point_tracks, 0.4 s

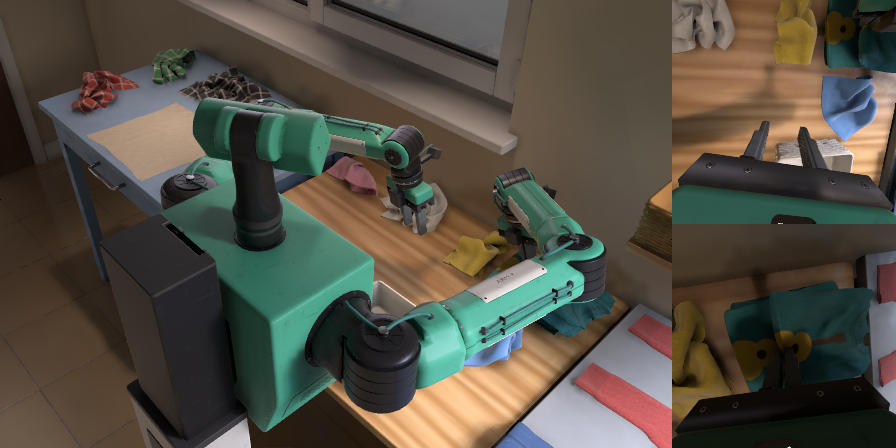R 458 89 1550, 30 83 48, 61 22 -76, 5. L 180 0 1491, 19 78 60, 52 44 -73, 42. Base. Camera 1114, 0 -78 -62
0: (520.3, 218.5, 1.492)
1: (524.3, 259.2, 1.559)
2: (533.0, 261.9, 1.540)
10: (407.2, 180.2, 1.419)
11: (422.3, 229.2, 1.469)
12: (405.7, 217.3, 1.514)
base: (0.000, 0.000, 0.000)

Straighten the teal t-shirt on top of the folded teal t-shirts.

0: (506.9, 213.0, 1.511)
1: (515.4, 254.7, 1.570)
2: (522.6, 256.1, 1.554)
10: (407.2, 180.3, 1.419)
11: (422.2, 229.2, 1.469)
12: (405.6, 217.4, 1.514)
